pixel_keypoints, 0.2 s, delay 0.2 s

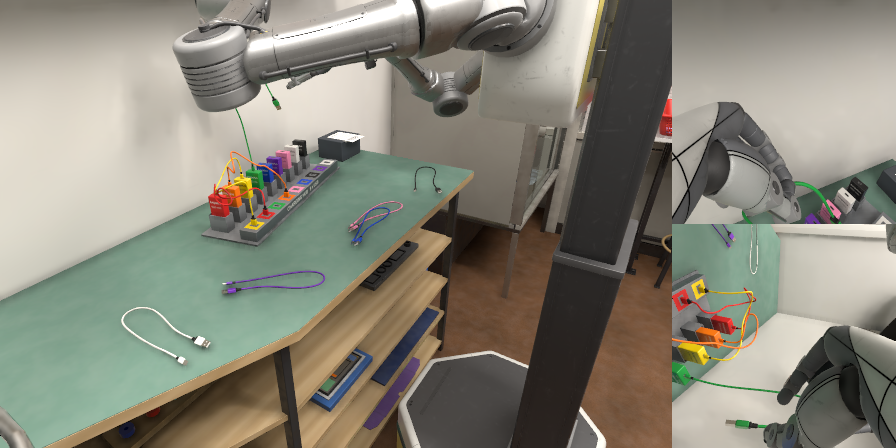R -107 -369 1133, -71 31 63, -45 49 -75, 11, tips 15 31 135, 16 70 135, 7 47 80, -11 43 71. L -224 -396 1093, 42 50 76, 74 29 -61, 0, tips 19 -47 124, 19 -58 125, 7 -48 67, -11 -47 60. Base. Camera 1373, -4 -88 -48

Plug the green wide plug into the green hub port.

R477262517449299514446305521t500500500i499500500m500500500r500500500 L381206500t505467477i507531475m500500500r500500500 B500500500
